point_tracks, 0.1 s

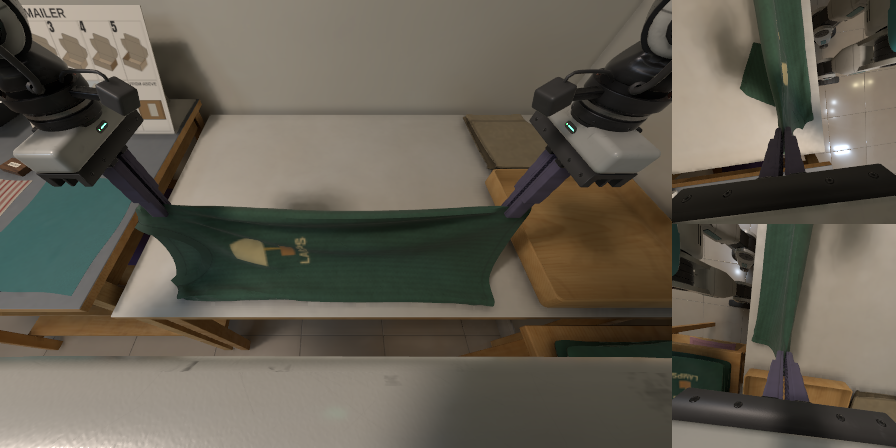R 298 -27 411, 0 57 83, -1 -83 57, 4. L -297 -28 412, 1 57 82, -1 82 -57, 4. Base. Head 0 56. Camera 1307, 0 -56 -83
0: (569.3, 148.2, 0.312)
1: (516.1, 212.4, 0.404)
2: (510.1, 201.1, 0.418)
10: (102.0, 147.8, 0.313)
11: (155.2, 211.9, 0.406)
12: (161.2, 200.7, 0.419)
base: (0.000, 0.000, 0.000)
head: (0.002, 0.979)

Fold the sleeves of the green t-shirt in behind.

0: (556.1, 151.9, 0.330)
1: (508.5, 213.1, 0.422)
2: (502.7, 201.8, 0.436)
10: (114.5, 152.1, 0.331)
11: (163.2, 211.9, 0.424)
12: (167.7, 203.0, 0.436)
head: (0.003, 0.977)
